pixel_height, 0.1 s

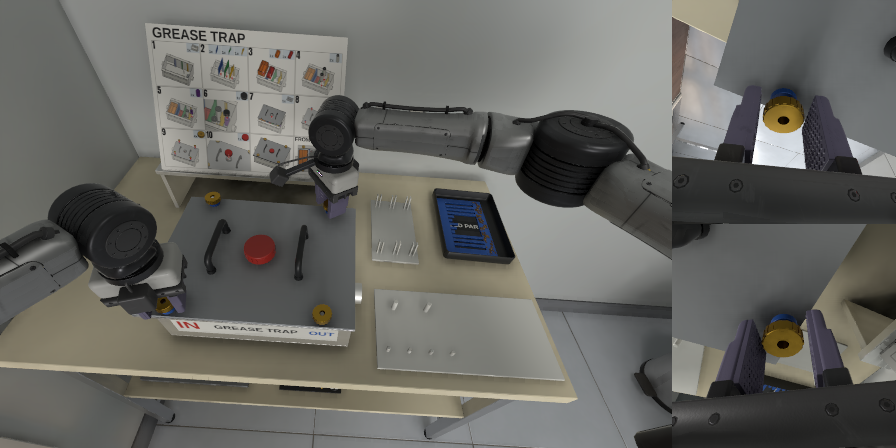R 14 436 444, 0 100 0, -52 0 85, 36. L -236 436 220, 0 100 0, 97 0 25, 36. Base. Camera 615, 4 75 66, 100 -6 0

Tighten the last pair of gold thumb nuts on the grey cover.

R330202179500441500500 L162300180500441499500 B500500500
